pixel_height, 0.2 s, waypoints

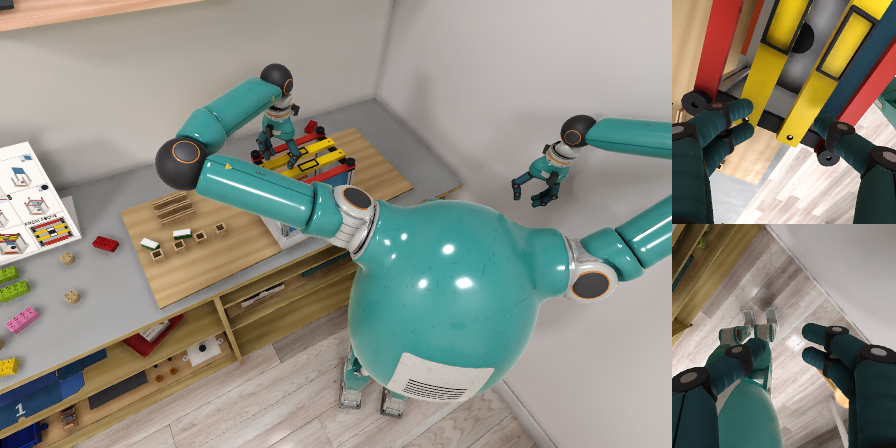R 585 736 683, -1 100 3, 98 1 -21, 31, tips 0 -25 145, 12 23 147, -12 23 147. L -95 714 756, -1 100 1, 84 1 -55, 52, tips 0 35 145, 12 -34 147, -12 -34 147. Base. Camera 1001, 6 79 61, 100 -8 0

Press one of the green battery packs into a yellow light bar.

R526197265500500500499t500501500i500499500m500499499 L256163283500469500501t500500500i500499500m500500500 B500500500
